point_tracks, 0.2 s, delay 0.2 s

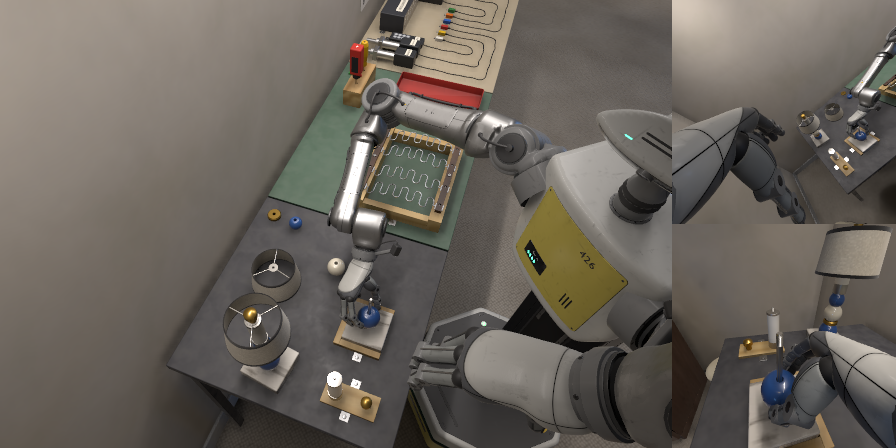R 80 231 1138, 35 82 45, -77 52 -36, 50, tips 13 16 134, 25 82 135, 7 83 135, -11 46 60. L 155 174 474, 1 58 81, 89 37 -28, 104, tips 9 10 133, 25 -112 135, 6 -113 135, -11 -113 131. Base. Camera 1915, -1 -58 -82
0: (350.9, 277.5, 1.084)
1: (376.5, 305.6, 1.150)
2: (356.0, 321.8, 1.125)
3: (0.013, 0.016, 0.134)
4: (0.025, 0.082, 0.135)
5: (0.007, 0.083, 0.135)
6: (-0.011, 0.046, 0.060)
10: (516.3, 346.5, 0.376)
11: (539.3, 414.7, 0.457)
12: (425.6, 359.9, 0.491)
13: (0.009, 0.010, 0.133)
14: (0.025, -0.112, 0.135)
15: (0.006, -0.113, 0.135)
16: (-0.011, -0.113, 0.131)
base: (0.000, 0.000, 0.000)

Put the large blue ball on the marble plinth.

0: (351.0, 282.5, 1.105)
1: (373.8, 311.5, 1.169)
2: (358.0, 324.1, 1.149)
3: (0.015, 0.039, 0.130)
4: (0.024, 0.070, 0.133)
5: (0.007, 0.072, 0.133)
10: (516.7, 346.7, 0.376)
11: (539.5, 414.8, 0.457)
12: (425.8, 360.0, 0.491)
